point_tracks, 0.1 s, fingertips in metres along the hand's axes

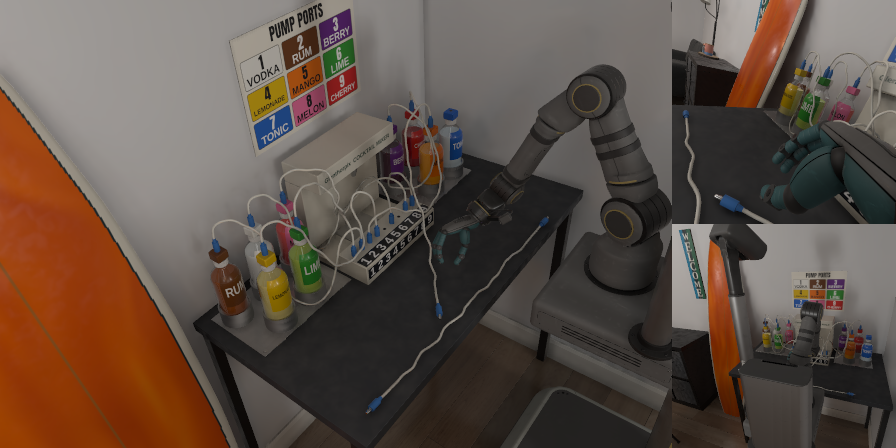R 270 84 1379, -14 98 16, -99 -15 2, 24, tips 13 21 104, 20 58 105, 5 58 106. Base. Camera 1072, -11 -78 -62
0: (457.0, 209.0, 1.360)
1: (457.3, 259.6, 1.379)
2: (439.0, 256.9, 1.379)
3 thumb: (0.013, 0.021, 0.104)
4 index: (0.020, 0.058, 0.105)
5 middle: (0.005, 0.058, 0.106)
base: (0.000, 0.000, 0.000)

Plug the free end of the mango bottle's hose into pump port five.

0: (439.2, 234.5, 1.323)
1: (447.4, 279.8, 1.371)
2: (428.6, 280.1, 1.374)
5 middle: (0.005, 0.057, 0.106)
